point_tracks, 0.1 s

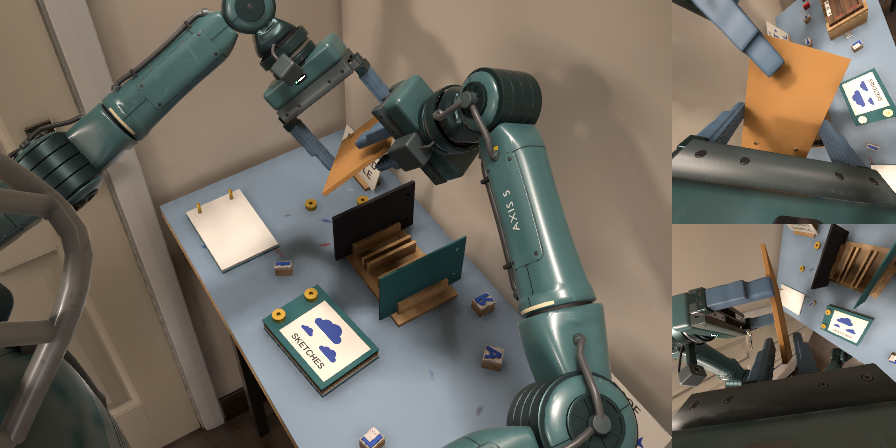R 48 -87 896, -51 14 85, 66 69 29, 26. L 31 -112 963, 65 70 30, -74 50 45, 102. Base. Camera 978, -4 -65 -76
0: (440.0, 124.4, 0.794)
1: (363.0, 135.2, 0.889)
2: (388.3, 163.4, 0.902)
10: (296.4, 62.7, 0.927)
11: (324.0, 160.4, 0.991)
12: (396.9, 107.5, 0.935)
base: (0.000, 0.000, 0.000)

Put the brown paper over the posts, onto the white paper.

0: (452.3, 119.3, 0.772)
1: (373.2, 129.1, 0.869)
2: (402.8, 161.9, 0.883)
10: (291.2, 65.5, 0.932)
11: (319.3, 161.2, 0.996)
12: (388.9, 111.6, 0.946)
